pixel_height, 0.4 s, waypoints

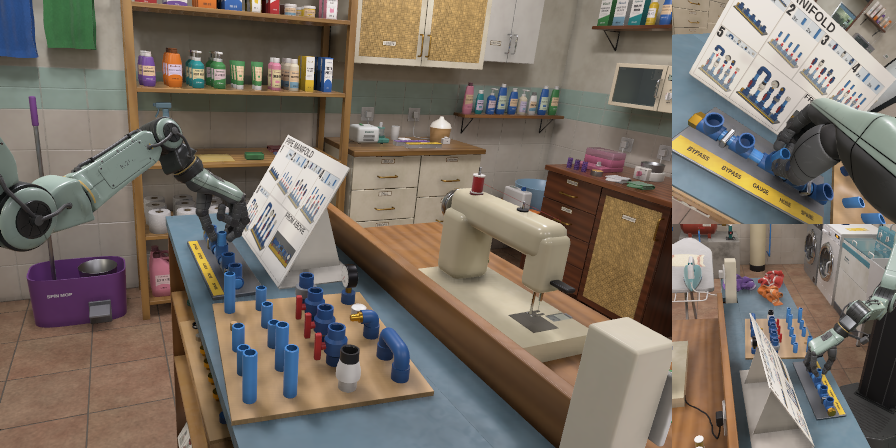R -237 415 1122, 1 100 3, 91 -2 41, 15, tips 19 36 148, 30 68 150, 7 72 149, -14 51 68. Camera 500, 2 32 95, 100 -6 0

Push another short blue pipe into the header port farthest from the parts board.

R221232084500500500526t500489500i500517499m500512500r500497509
